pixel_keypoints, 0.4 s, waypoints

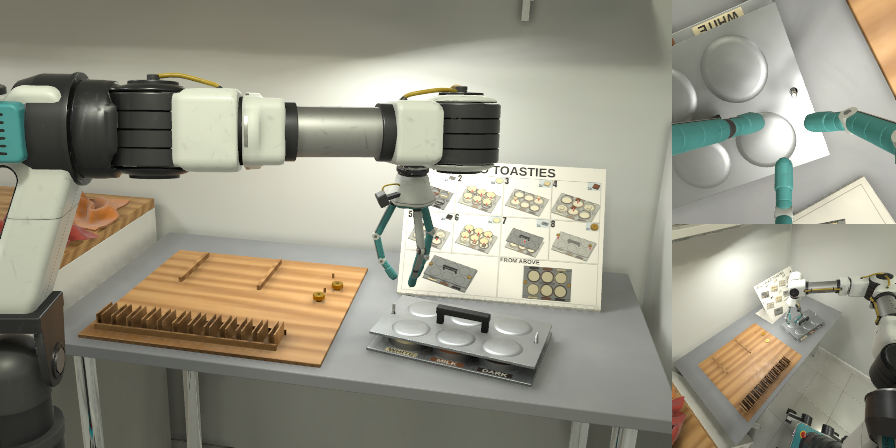R 136 99 1422, -2 94 33, -25 -32 91, 38, tips 0 -25 199, 22 13 199, -22 13 199. Base. Camera 1421, 1 -95 -32

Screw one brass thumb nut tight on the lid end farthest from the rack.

R522482539531572546510562530t500500500i500500500m501501500 B500500500
